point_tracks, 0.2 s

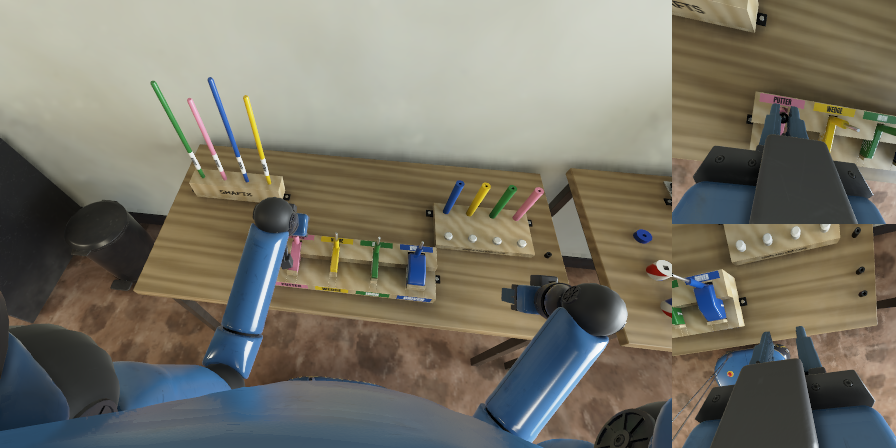R 387 154 707, 4 13 99, 99 9 -5, 34. L -108 11 856, 5 11 99, 99 10 -6, 14. Base. Camera 872, 0 -52 -85
0: (549.9, 300.8, 0.588)
1: (503.2, 293.7, 0.709)
2: (529.1, 296.4, 0.706)
10: (283.9, 221.8, 0.737)
11: (299.6, 227.9, 0.855)
12: (286.8, 226.6, 0.857)
base: (0.000, 0.000, 0.000)

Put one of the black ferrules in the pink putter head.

0: (549.9, 300.8, 0.588)
1: (503.1, 293.7, 0.709)
2: (529.1, 296.4, 0.706)
10: (284.3, 223.2, 0.742)
11: (297.3, 228.8, 0.861)
12: (289.7, 228.0, 0.862)
